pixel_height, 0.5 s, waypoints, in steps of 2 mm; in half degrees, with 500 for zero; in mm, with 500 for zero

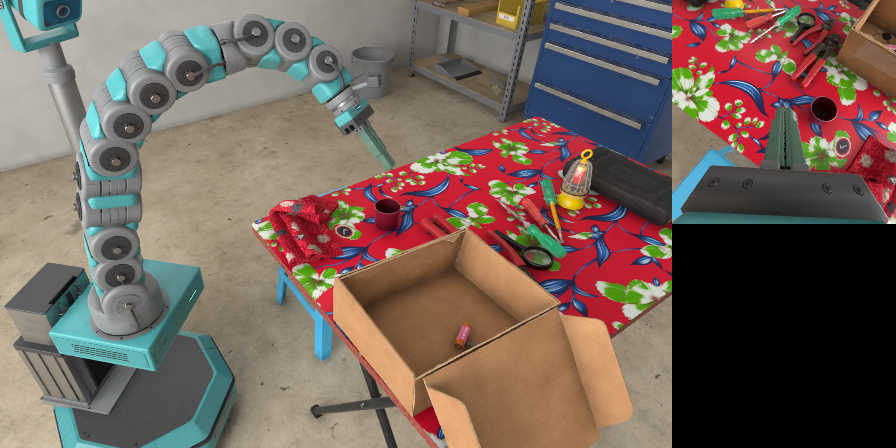R 107 536 890, 59 74 -31, -45 -1 -89, 0. Camera 1372, 0 62 79, 100 0 0

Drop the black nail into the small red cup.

R384191408501474502499
